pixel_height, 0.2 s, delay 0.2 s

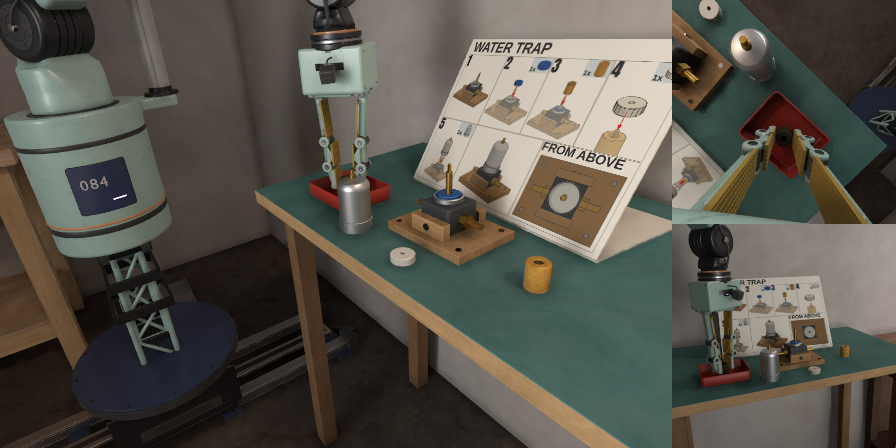R -3 285 810, 0 100 0, -92 0 39, 34. Camera 330, -4 43 90, 100 9 0

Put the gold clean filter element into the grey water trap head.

R346175046500500500522
